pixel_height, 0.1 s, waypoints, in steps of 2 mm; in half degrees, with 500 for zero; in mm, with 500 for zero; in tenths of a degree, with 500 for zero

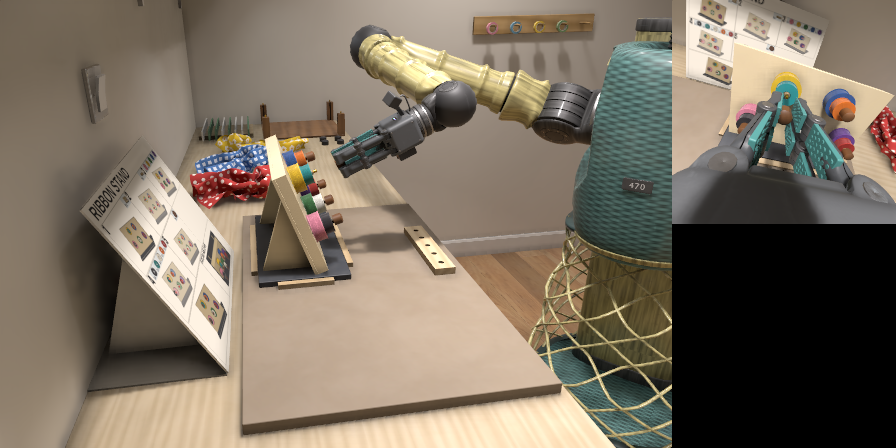R 13 268 990, -90 42 -14, -16 0 99, 15. Base. Camera 1262, -1 37 93, 100 2 0

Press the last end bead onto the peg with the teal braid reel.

R336159498499500508485 B500500500
